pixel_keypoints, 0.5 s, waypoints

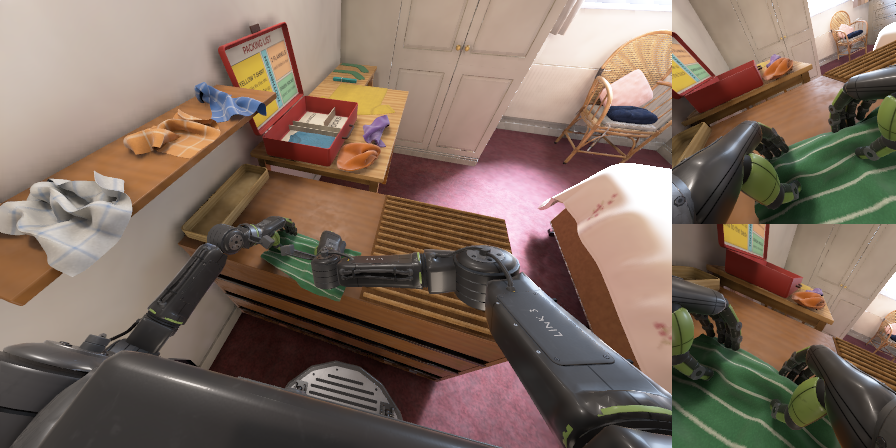R -47 85 713, -24 39 89, 30 -84 45, 36, tips 16 25 123, 21 74 125, 4 77 124, -13 75 121, -27 76 109. L -152 53 733, 35 53 77, -31 84 -44, 44, tips 17 -17 124, 21 -76 125, 4 -78 125, -13 -80 122, -28 -77 109. Base. Head 12 50. Camera 1315, 0 -64 -77

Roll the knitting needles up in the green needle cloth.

R492520503481549504486530499t500504500i500496500m500495500r500497500l500494500 L433493506450534507456513501t499492499i500505500m500504500r500501499l500505500 B500500500 E499500
